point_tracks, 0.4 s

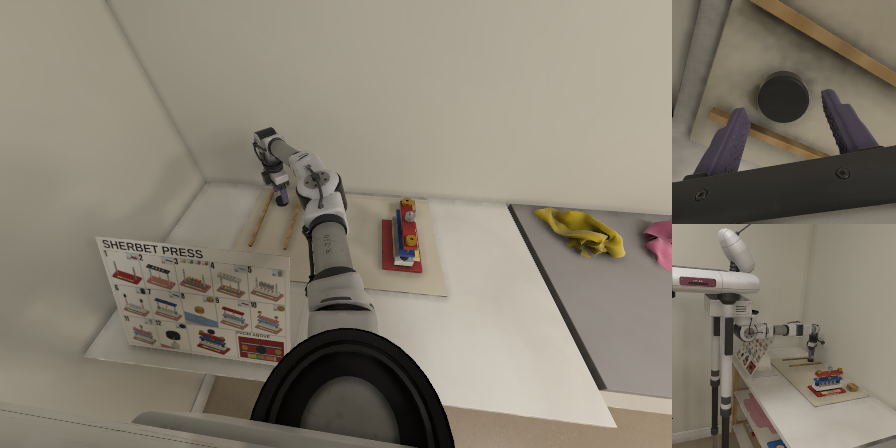R -210 -113 890, 0 64 77, 57 63 -53, 66. Base. Head 7 50. Camera 1460, 0 -64 -77
0: (273.2, 167.2, 0.798)
1: (274.8, 187.0, 0.913)
2: (284.9, 199.8, 0.867)
base: (0.000, 0.000, 0.000)
head: (0.122, 0.871)

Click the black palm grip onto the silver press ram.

0: (274.6, 172.5, 0.816)
1: (275.9, 191.4, 0.930)
2: (286.0, 204.0, 0.885)
